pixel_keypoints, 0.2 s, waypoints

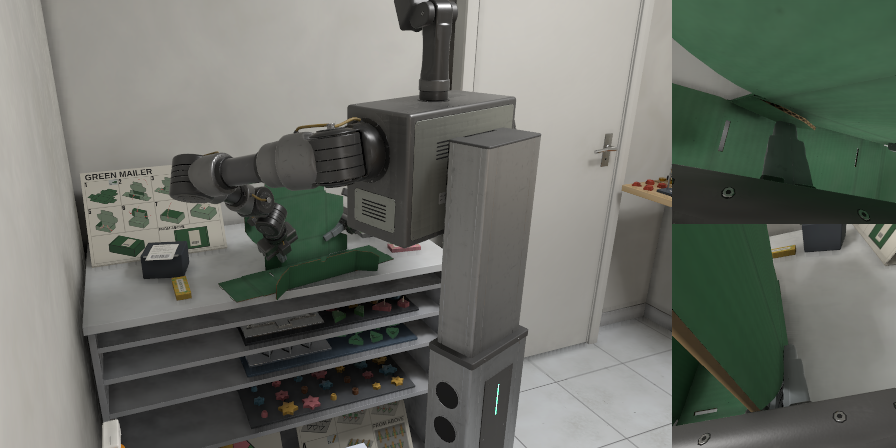R -31 39 1821, -77 55 -31, -53 -29 79, 3. L -162 101 1726, 6 55 84, 75 -57 32, 0. Base. Camera 728, -1 -94 -34

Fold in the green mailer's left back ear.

R518491502491524504488522500 L439516494447545493442551493 B500500500
